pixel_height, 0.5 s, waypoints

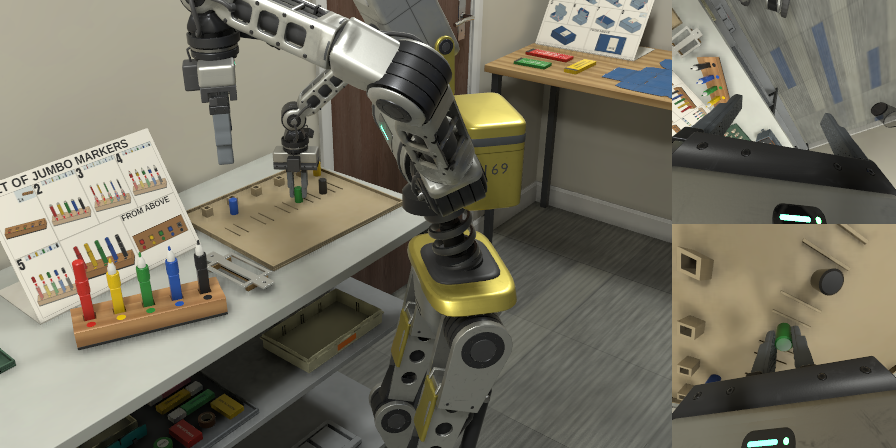R -133 903 1875, -1 100 0, 99 1 -13, 21. L -173 419 1051, 0 100 0, 14 0 -99, 110. Base. Camera 935, -2 47 88, 100 4 0

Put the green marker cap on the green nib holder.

R289183072500500499479 L224137516 B500500500
